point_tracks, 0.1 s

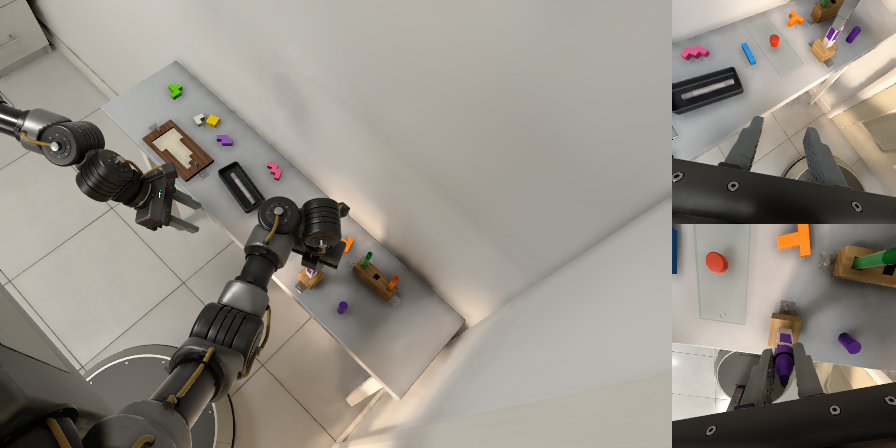R -50 87 1094, -11 43 90, 92 38 -6, 21. L -305 -16 1050, 55 34 76, 2 90 -43, 46. Base. Camera 1129, 12 -43 -90
0: (316.7, 240.6, 0.986)
1: (304.0, 258.4, 1.095)
2: (320.9, 265.4, 1.092)
10: (144.7, 193.8, 0.958)
11: (190.6, 229.6, 1.036)
12: (193.6, 202.1, 1.064)
base: (0.000, 0.000, 0.000)

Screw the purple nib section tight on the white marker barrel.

0: (316.6, 240.6, 0.986)
1: (309.6, 258.6, 1.096)
2: (315.0, 265.4, 1.091)
10: (144.6, 193.8, 0.959)
11: (190.4, 229.6, 1.036)
12: (193.5, 202.1, 1.064)
